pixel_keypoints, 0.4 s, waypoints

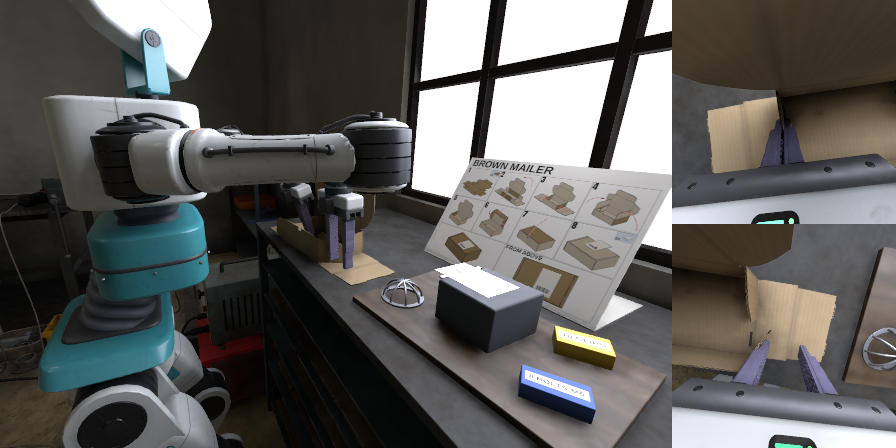R 11 85 754, 3 95 30, 53 24 -81, 54. L -87 22 1013, 25 87 43, 53 25 -81, 3. Base. Camera 324, 1 -96 -28

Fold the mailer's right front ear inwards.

R490473570485532568500547565 L463467506475518501470514509 B500500500
